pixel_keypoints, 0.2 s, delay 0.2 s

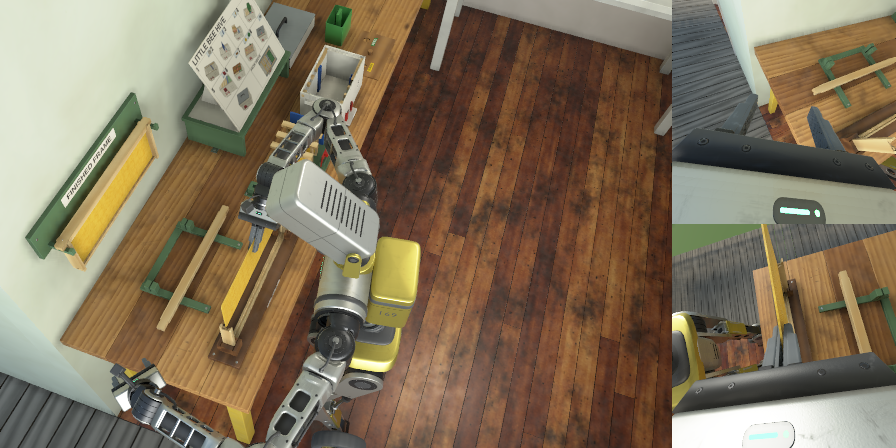R -228 63 1725, -26 92 30, -94 -31 13, 2. L -510 369 1554, -48 -16 86, 80 -48 36, 70. Base. Camera 1781, 6 -53 -85

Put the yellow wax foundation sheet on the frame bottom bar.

R427482515423543515412538515 L306747500 B500500500
